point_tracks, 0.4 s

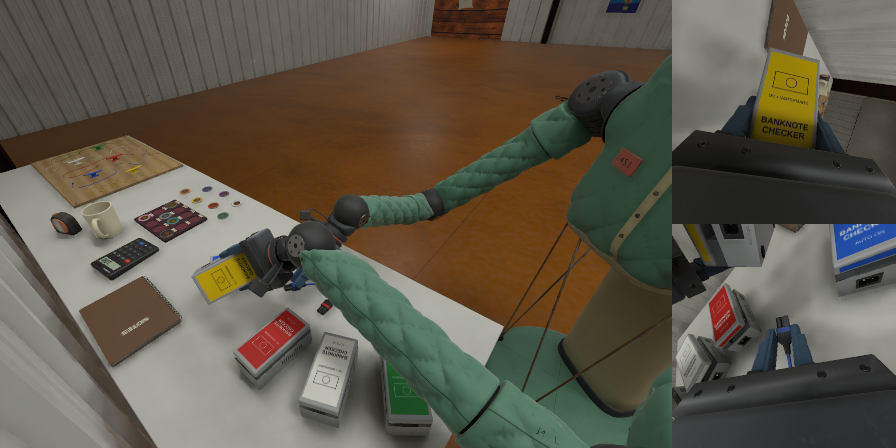R -91 134 766, -62 78 -9, -40 -21 89, 20. L -211 97 678, -80 28 52, -43 -88 -19, 70. Camera 1409, -3 -81 -59
0: (327.8, 239.6, 0.776)
1: (299.2, 282.4, 0.748)
2: (294.3, 276.2, 0.784)
10: (274.9, 256.0, 0.615)
11: (224.2, 250.5, 0.670)
12: (245.2, 286.8, 0.687)

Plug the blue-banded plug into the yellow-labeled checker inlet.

0: (324.6, 229.6, 0.795)
1: (296.3, 269.9, 0.760)
2: (294.9, 269.2, 0.780)
10: (275.6, 255.4, 0.617)
11: (226.0, 251.9, 0.672)
12: (244.5, 284.1, 0.687)
